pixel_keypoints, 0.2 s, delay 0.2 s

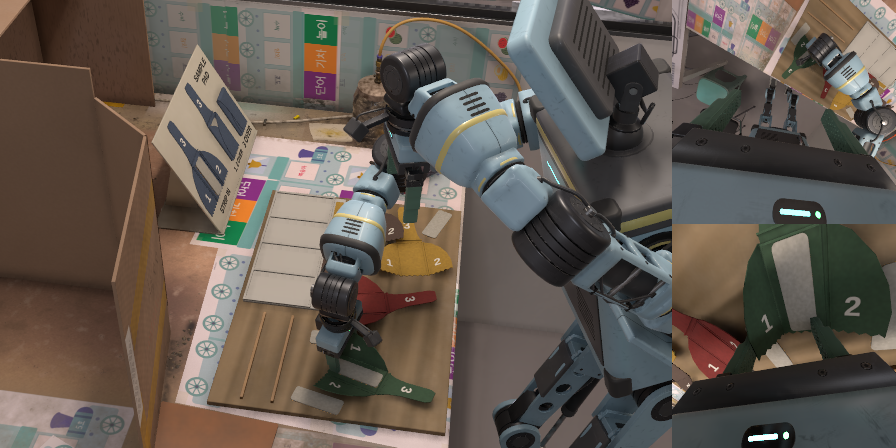R 15 253 1934, 8 60 80, -44 74 -51, 69. L 101 -52 1481, -3 76 65, -16 -65 75, 110. Base. Camera 2251, 3 -76 -65

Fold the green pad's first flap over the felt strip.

R493667492507684490496719503 L570354500555412500573490500 B500500500
